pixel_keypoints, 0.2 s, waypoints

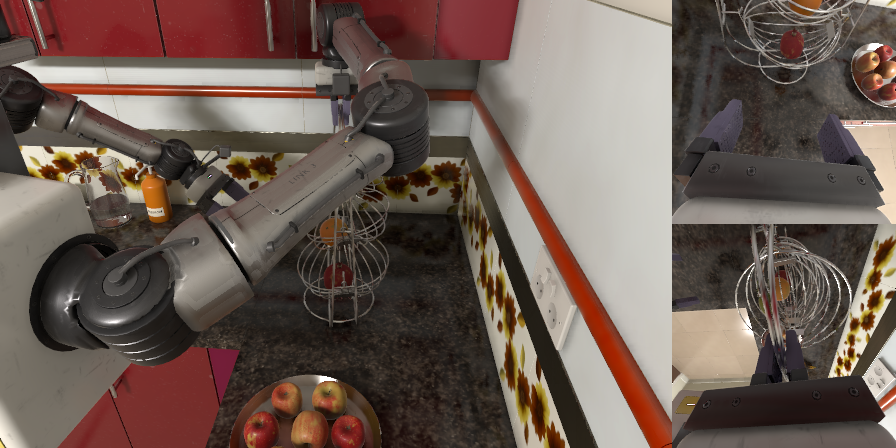R 9 -216 933, 1 85 52, 100 -3 2, 9. L -245 -41 1110, 75 63 20, -21 52 -83, 93. Base. Camera 796, -1 -85 -53

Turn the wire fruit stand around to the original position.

R514242501508334506519336497 L357425500 B500500500
